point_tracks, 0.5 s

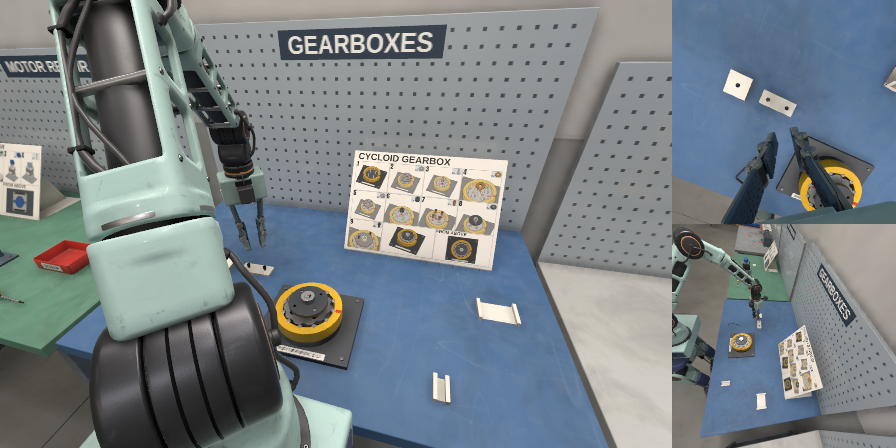R -207 40 776, 3 85 53, 90 -25 34, 24. Base. Camera 584, -3 -84 -54
0: (244.1, 196.6, 0.712)
1: (244.3, 241.3, 0.769)
2: (261.8, 236.5, 0.784)
base: (0.000, 0.000, 0.000)

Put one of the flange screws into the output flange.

0: (233.6, 204.8, 0.782)
1: (234.6, 244.2, 0.842)
2: (251.1, 241.1, 0.852)
